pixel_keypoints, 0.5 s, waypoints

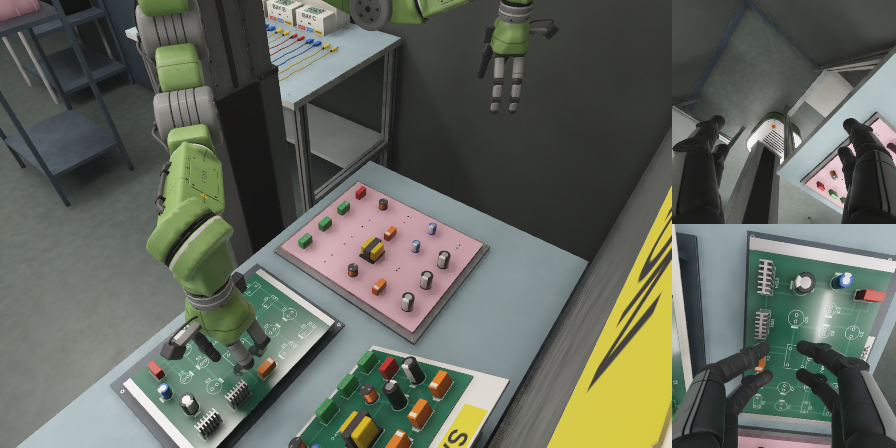R -156 196 683, 3 71 70, -86 -34 38, 28, tips 18 -22 146, 18 22 146, -18 22 147, -18 -22 146. L 344 -289 960, 3 70 71, -5 71 -70, 126, tips 18 74 147, 18 -74 147, -18 -74 147, -18 74 147. Base. Camera 682, -3 -70 -71

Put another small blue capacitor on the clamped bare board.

R455569563463660544462618569i500500500m500500500r500500500 L671214500 B500500500
